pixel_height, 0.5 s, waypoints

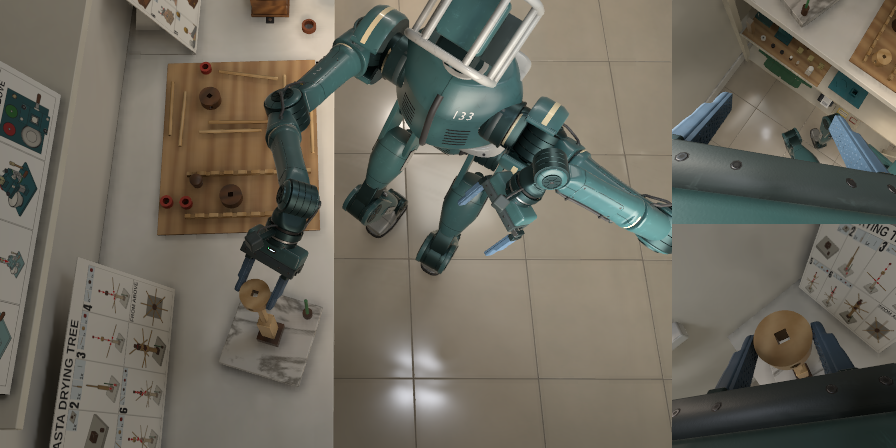R -140 1215 320, -39 64 -66, -86 0 51, 59. L 304 1277 482, -49 85 -22, -39 1 92, 110. Base. Camera 1614, 1 94 35, 100 -1 0

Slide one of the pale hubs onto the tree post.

R262310258500501500490 L477224338
